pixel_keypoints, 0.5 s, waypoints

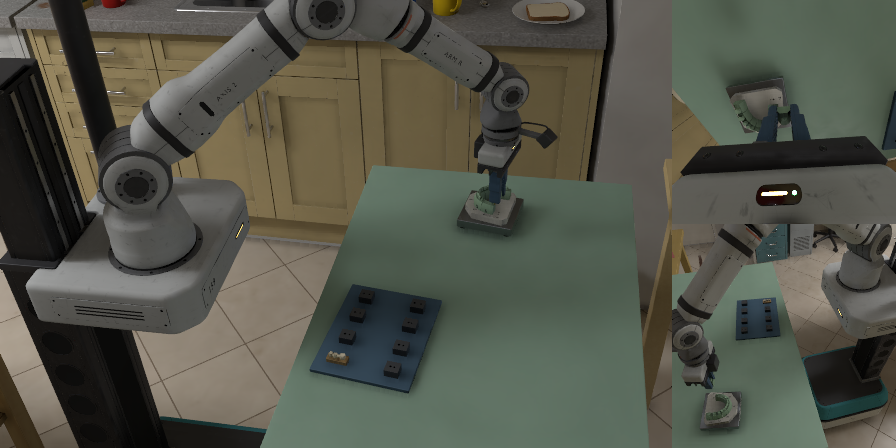R 308 -59 1495, 7 80 60, -47 56 -68, 17. Base. Camera 968, -8 -80 -60

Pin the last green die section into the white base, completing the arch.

R667368513665444509663452516 B501500500
